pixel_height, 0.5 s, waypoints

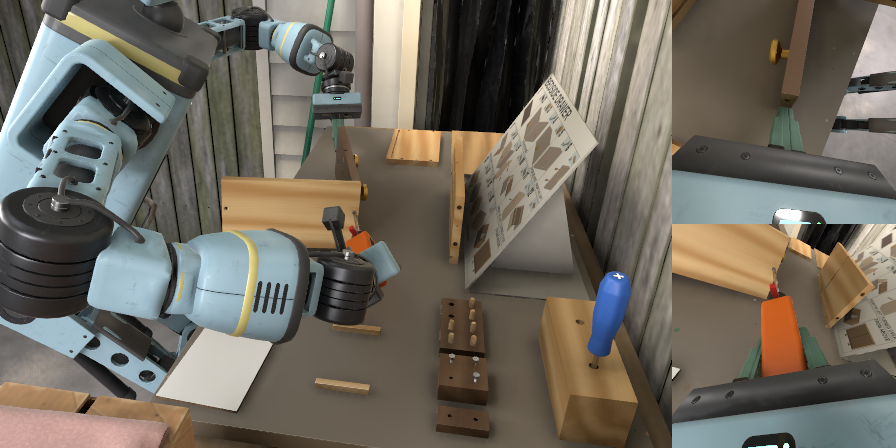R 47 460 745, 20 40 89, 84 -53 5, 42. L 5 448 1247, 5 80 -59, -100 1 -7, 0. Base. Camera 551, 0 46 89, 100 0 0

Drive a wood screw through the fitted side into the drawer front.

R364261091501497502490 L337147103498501500500 B500500500
